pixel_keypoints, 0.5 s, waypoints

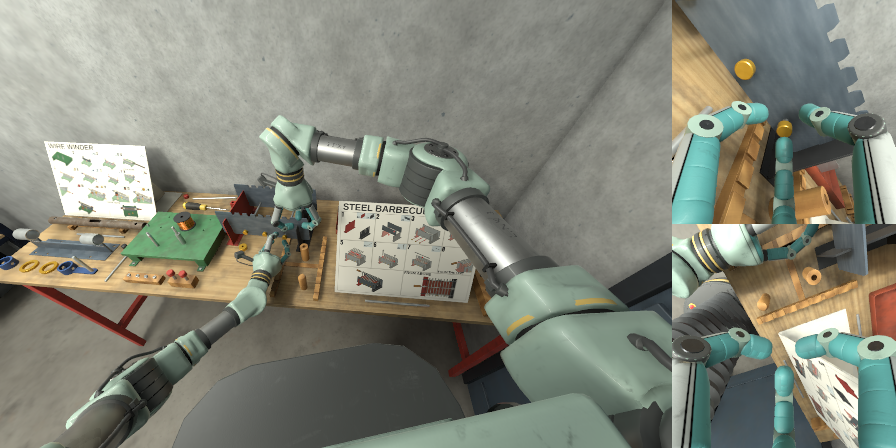R -101 3 625, 0 69 72, 84 -39 38, 24, tips 0 -20 132, 17 10 133, -17 10 132. L -208 58 821, 11 -66 74, 1 -75 -67, 34, tips 0 24 146, 22 -13 147, -22 -12 147. Base. Camera 1523, 0 -69 -72

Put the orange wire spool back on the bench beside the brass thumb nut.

R456447501454506498470494503t500500499i500500500m500500500 L429557512439508506442526514t500499500i501500500m500500500 B500500500
